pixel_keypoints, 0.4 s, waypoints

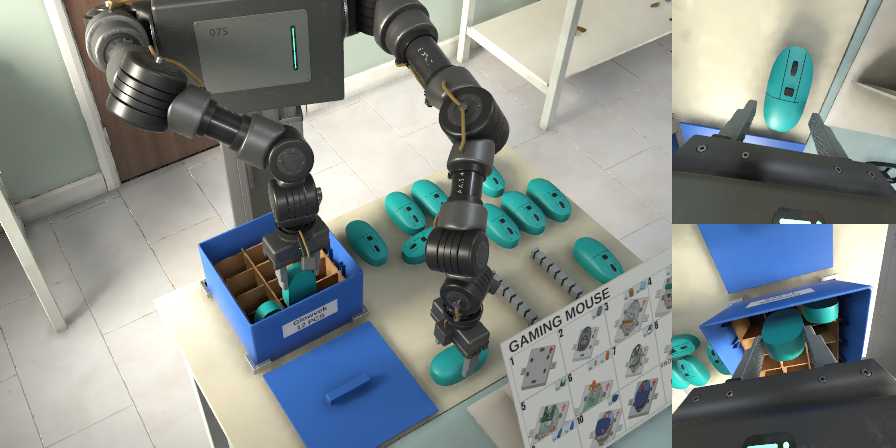R -69 95 1398, 1 67 74, -86 39 -34, 54. L 222 243 1412, 2 68 74, 51 63 -59, 74. Base. Camera 2078, -2 -68 -73

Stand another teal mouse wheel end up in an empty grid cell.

R461542529479592525450613528 L622649516631731515601677514 B500500500
